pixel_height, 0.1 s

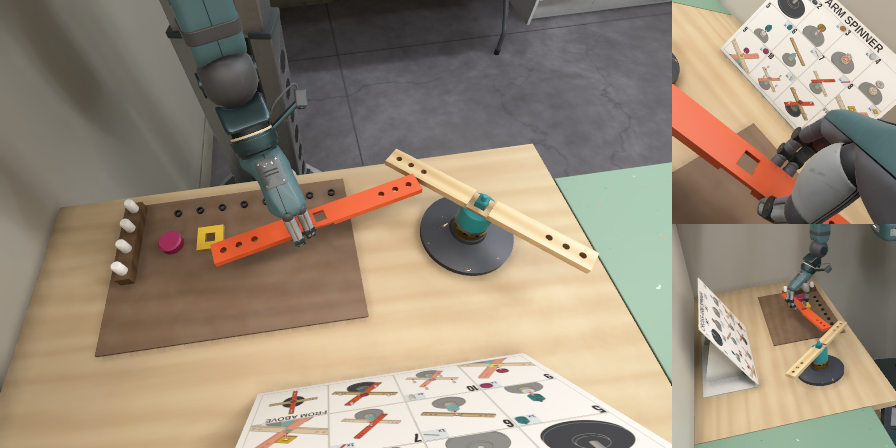R -82 491 299, 8 100 1, 35 -2 -94, 30, tips 14 23 124, 24 68 125, 6 68 125. Base. Camera 605, -4 86 52, 100 5 0

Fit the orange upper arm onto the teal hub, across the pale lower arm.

R302220115500499500486t503530490i498487496m499484494 B500500500
